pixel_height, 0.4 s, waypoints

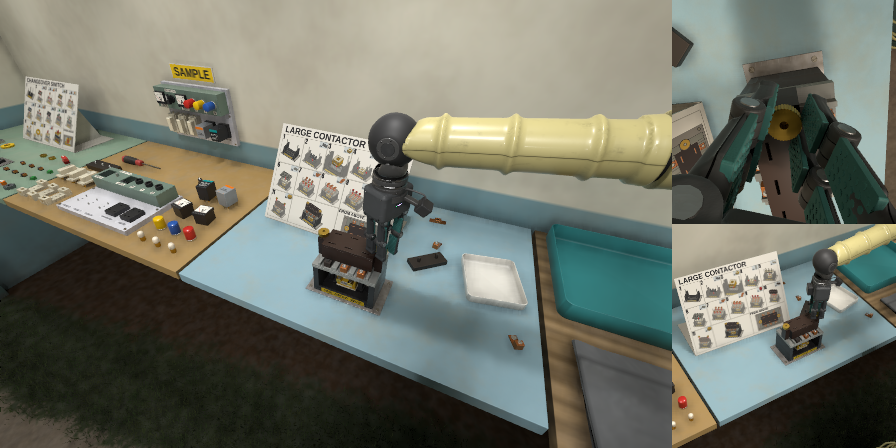R 97 420 479, 0 100 1, -78 1 -63, 22. Base. Camera 579, 0 60 80, 100 0 0

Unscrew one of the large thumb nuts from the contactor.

R381245158500534500512 B500500500
